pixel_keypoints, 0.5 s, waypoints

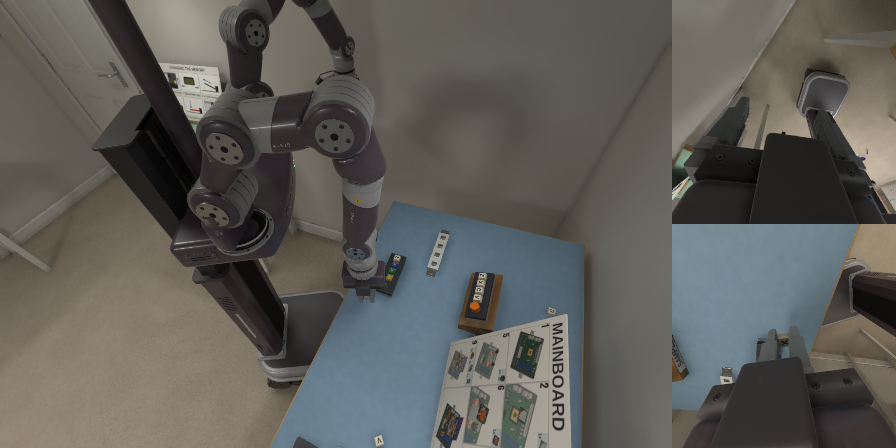R 78 181 806, 14 67 73, -98 1 18, 17. L 48 -406 1157, 13 66 74, 5 74 -67, 94. Base. Camera 805, -13 -66 -74

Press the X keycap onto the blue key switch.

R551513574555556568548554568 L509284500513345500511321500 B500500500
